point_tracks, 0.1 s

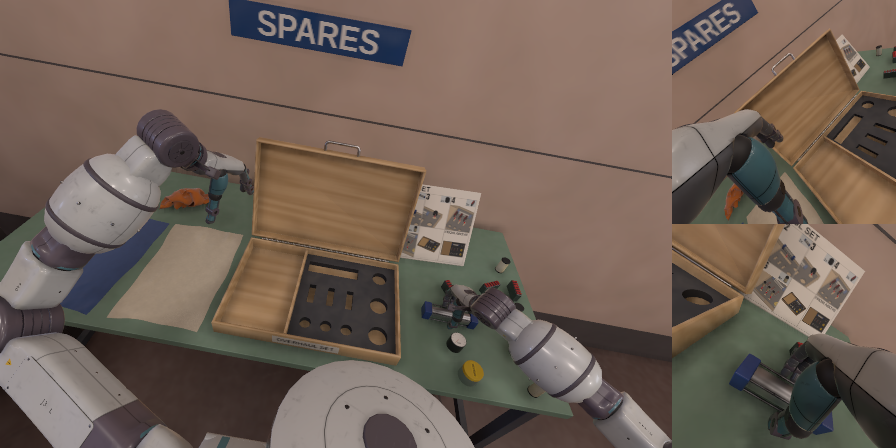R 387 305 1082, -13 73 67, 17 -65 74, 63, tips 22 16 153, 30 101 155, 6 98 155. L -274 -57 824, -13 73 68, -44 57 -70, 119, tips 21 14 152, 30 -130 154, 6 -130 154. Base. Camera 928, 13 -73 -67
0: (462.9, 292.2, 1.001)
1: (449.9, 323.5, 1.051)
2: (447.6, 302.5, 1.112)
3: (0.022, 0.016, 0.153)
4: (0.030, 0.101, 0.155)
5: (0.006, 0.098, 0.155)
10: (224.4, 161.2, 0.743)
11: (210.3, 215.8, 0.776)
12: (246.3, 187.7, 0.872)
13: (0.021, 0.014, 0.152)
14: (0.030, -0.130, 0.154)
15: (0.006, -0.130, 0.154)
base: (0.000, 0.000, 0.000)

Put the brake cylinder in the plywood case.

0: (462.9, 292.2, 1.001)
1: (449.8, 322.5, 1.054)
2: (447.7, 303.4, 1.110)
3: (0.022, 0.020, 0.153)
4: (0.030, 0.096, 0.155)
5: (0.006, 0.093, 0.155)
13: (0.022, 0.014, 0.152)
